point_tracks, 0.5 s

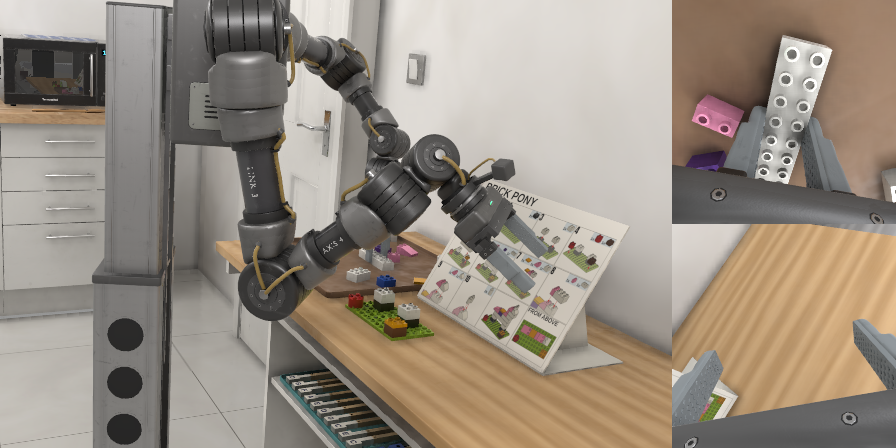R 284 59 1171, 71 70 0, -37 37 -85, 110. L 100 80 1994, -8 97 25, -91 4 -42, 30. Base. Camera 566, 7 -97 -24
0: (471.6, 205.7, 1.171)
1: (537.4, 245.7, 1.226)
2: (522.6, 283.2, 1.115)
10: (379.7, 208.2, 1.964)
11: (366.4, 255.7, 1.983)
12: (384.3, 254.6, 2.004)
base: (0.000, 0.000, 0.000)

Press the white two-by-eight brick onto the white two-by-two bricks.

0: (471.6, 205.7, 1.171)
1: (537.4, 245.8, 1.226)
2: (522.6, 283.3, 1.115)
10: (380.5, 198.1, 1.957)
11: (372.5, 245.6, 1.982)
12: (379.7, 245.2, 1.991)
